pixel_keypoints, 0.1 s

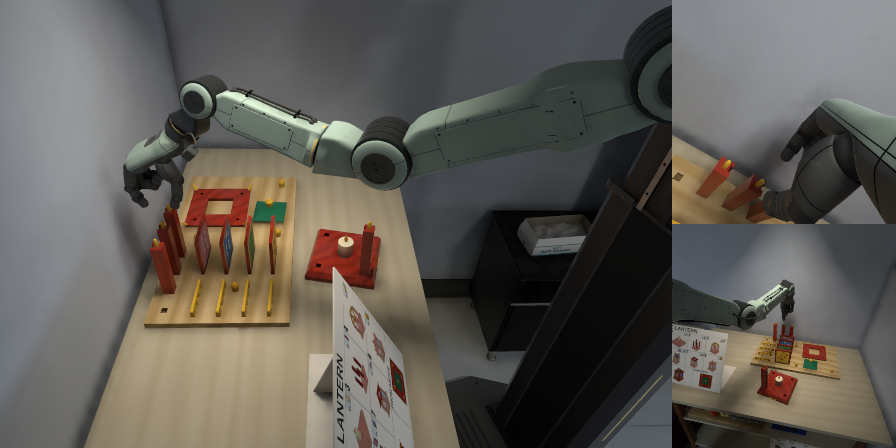R -370 -48 975, -5 75 65, -100 -5 -2, 27, tips 19 24 148, 20 88 150, 8 52 90, -14 48 80. Base. Camera 846, 3 -75 -66

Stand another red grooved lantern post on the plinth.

R313402512335475511314474511t500500500i500500500m500501500r500500500 B500500500
